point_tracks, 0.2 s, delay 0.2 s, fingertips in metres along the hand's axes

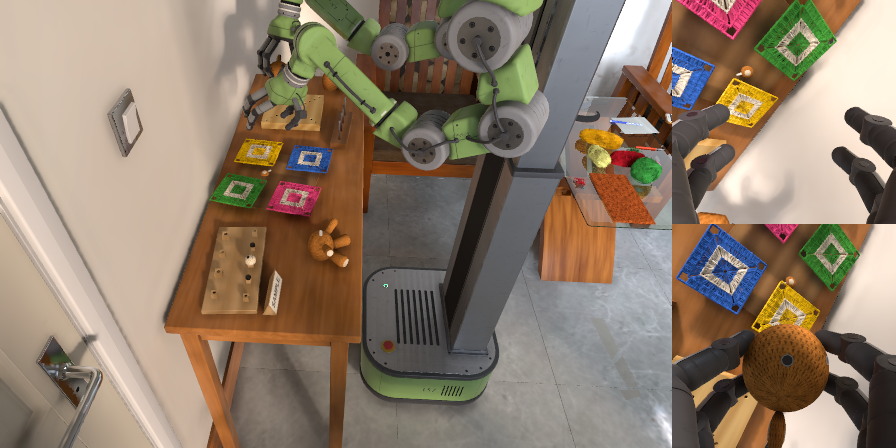R -157 -412 1303, -21 90 39, -84 4 -54, 43, tips 20 -28 144, 18 30 145, -18 32 145, -18 -30 145. L -165 -256 1161, -48 45 75, -81 11 -58, 90, tips 19 55 147, 18 -51 147, -18 -50 147, -18 50 147. Base. Camera 1643, 2 -72 -70
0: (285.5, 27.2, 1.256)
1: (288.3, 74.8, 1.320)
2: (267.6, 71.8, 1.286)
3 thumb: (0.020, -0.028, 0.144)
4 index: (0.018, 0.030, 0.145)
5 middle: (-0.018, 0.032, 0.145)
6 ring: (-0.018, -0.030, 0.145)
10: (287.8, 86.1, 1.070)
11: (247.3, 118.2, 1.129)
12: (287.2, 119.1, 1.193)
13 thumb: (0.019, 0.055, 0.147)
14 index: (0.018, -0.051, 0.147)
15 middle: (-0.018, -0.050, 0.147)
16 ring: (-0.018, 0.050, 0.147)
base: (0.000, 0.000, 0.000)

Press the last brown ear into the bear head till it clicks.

0: (285.5, 27.1, 1.256)
1: (285.9, 74.4, 1.316)
2: (270.1, 72.1, 1.290)
3 thumb: (0.018, 0.014, 0.122)
4 index: (0.019, -0.028, 0.105)
5 middle: (-0.017, -0.029, 0.102)
6 ring: (-0.018, 0.029, 0.104)
10: (279.1, 93.0, 1.098)
11: (250.5, 126.0, 1.174)
12: (280.7, 128.1, 1.209)
13 thumb: (0.019, 0.042, 0.144)
14 index: (0.018, -0.031, 0.131)
15 middle: (-0.018, -0.029, 0.131)
16 ring: (-0.018, 0.029, 0.131)
